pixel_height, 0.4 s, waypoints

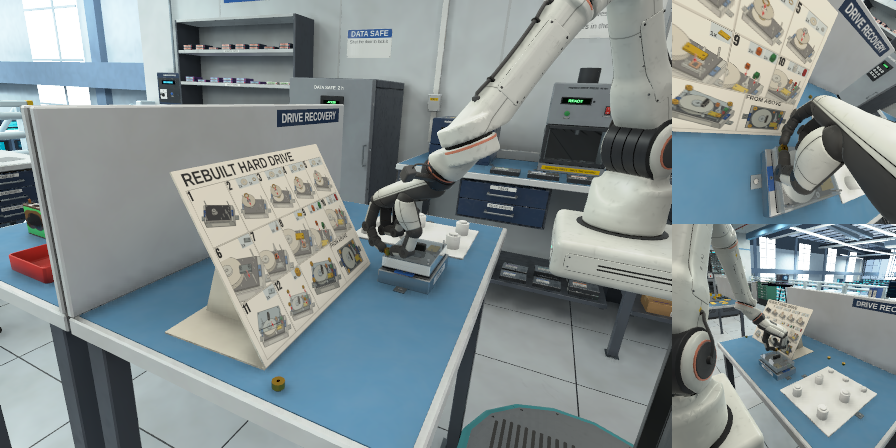R 124 316 783, -3 100 2, -55 -3 84, 0, tips 22 50 154, 31 80 156, 9 61 96, -14 58 86, -30 58 77. Base. Camera 369, 1 31 95, 100 -4 0

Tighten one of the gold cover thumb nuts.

R388253053500598498500t507519491i499484490m500501494r499501494l500501495 B500501500
